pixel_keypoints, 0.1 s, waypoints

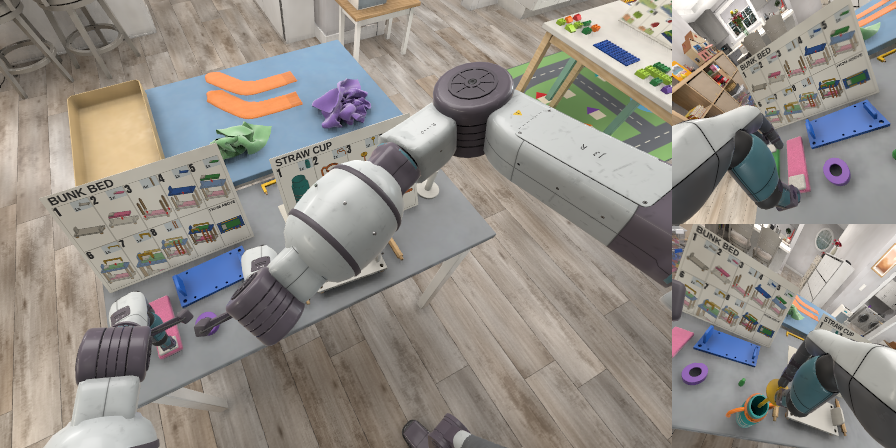R -149 137 710, -1 52 86, -23 -83 50, 0, tips 22 44 152, 25 69 155, 9 56 79. L -390 225 726, -1 53 85, 69 62 -37, 47, tips 21 -12 153, 21 -104 155, 8 -55 93. Camera 896, 1 -53 -85

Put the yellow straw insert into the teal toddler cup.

R423571557434609548433597548t502511496i501488496m500500500 L295627500331670499315633502t500500500i500501500m500500500
